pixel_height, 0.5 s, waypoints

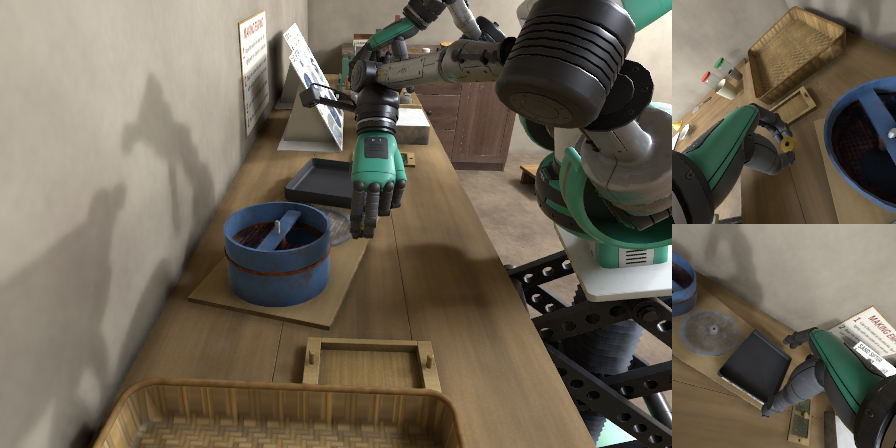R 100 220 1016, 0 100 0, -98 0 18, 96, tips 15 -12 123, 24 105 124, 6 106 125, -10 40 67, -22 39 60. L 47 347 640, -2 100 0, 0 0 100, 18, tips 14 -30 124, 24 -64 125, 6 -62 124, -10 -43 56, -22 -42 51. Base. Camera 486, 1 48 88, 100 -2 0

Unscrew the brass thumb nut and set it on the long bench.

R381085267500500500500t500500500i499500500m500500500r500500500l501500500 L371281042500500499486t501485496i498509498m500505498r500500500l501501500
